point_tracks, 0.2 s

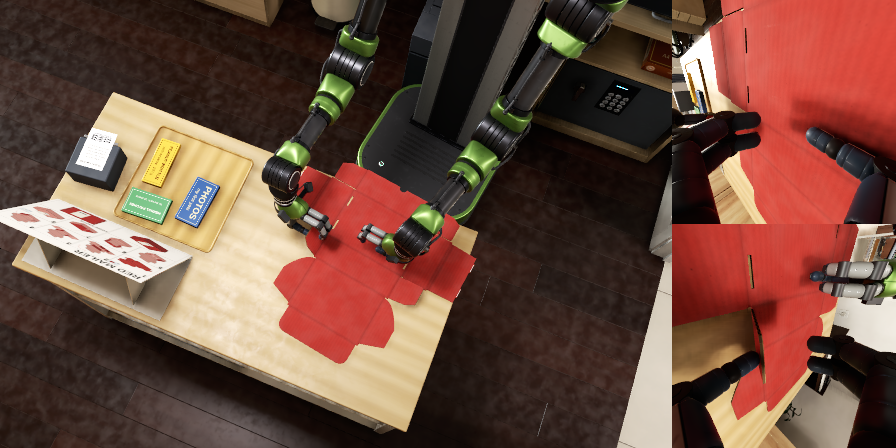R -46 32 1801, 59 67 45, 63 -4 -77, 46, tips 0 -33 129, 12 30 130, -12 30 130. L 91 51 1837, -61 -10 79, 61 58 54, 44, tips 0 31 129, 12 -30 130, -12 -30 130. Base. Camera 2548, 1 -32 -95
0: (289.8, 204.3, 1.747)
1: (310.2, 235.5, 1.827)
2: (325.4, 234.9, 1.776)
3: (0.000, -0.033, 0.129)
4: (0.012, 0.030, 0.130)
5: (-0.012, 0.030, 0.130)
10: (398.8, 247.4, 1.742)
11: (375.4, 248.2, 1.854)
12: (361.7, 235.0, 1.819)
13: (0.000, 0.031, 0.129)
14: (0.012, -0.030, 0.130)
15: (-0.012, -0.030, 0.130)
base: (0.000, 0.000, 0.000)

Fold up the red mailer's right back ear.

0: (300.2, 209.0, 1.730)
1: (320.7, 240.1, 1.809)
2: (336.0, 239.6, 1.759)
3: (0.000, -0.032, 0.129)
4: (0.012, 0.031, 0.131)
5: (-0.012, 0.031, 0.131)
10: (399.0, 248.7, 1.751)
11: (376.7, 250.2, 1.866)
12: (360.3, 234.2, 1.823)
13: (0.000, 0.049, 0.133)
14: (0.012, -0.031, 0.130)
15: (-0.012, -0.031, 0.130)
